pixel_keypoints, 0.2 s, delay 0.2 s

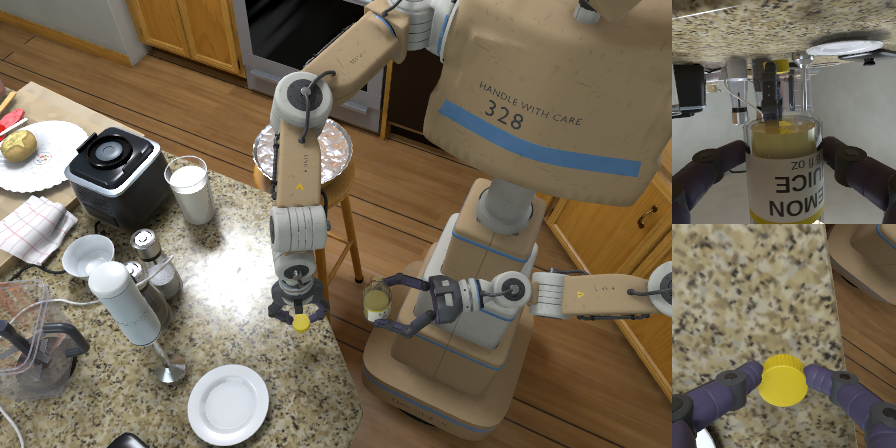R -68 184 1043, 0 58 82, 100 -8 5, 25, tips 0 -21 145, 0 20 145. L 81 153 988, -98 14 11, 5 81 -58, 46, tips 0 31 145, 0 -31 146. Camera 1024, 0 -58 -81

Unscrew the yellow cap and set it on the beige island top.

R460613537456654535471655532t500531485i500456472 L608609500544640504541603495t500467488i500549474
